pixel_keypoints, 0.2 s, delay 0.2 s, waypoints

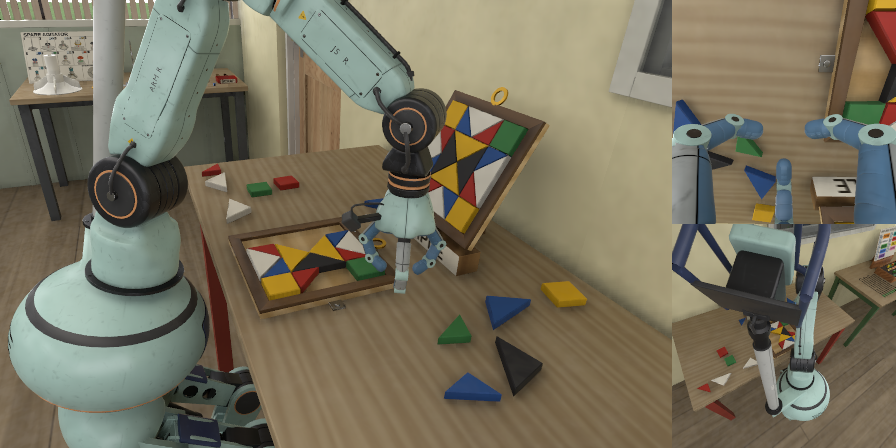R 100 83 745, -2 89 46, 13 -46 88, 50, tips 0 -33 134, 29 16 134, -28 16 133. Base. Camera 1323, 2 -88 -47

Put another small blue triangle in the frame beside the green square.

R569475501t500500500i499499499m500500500 B498433500
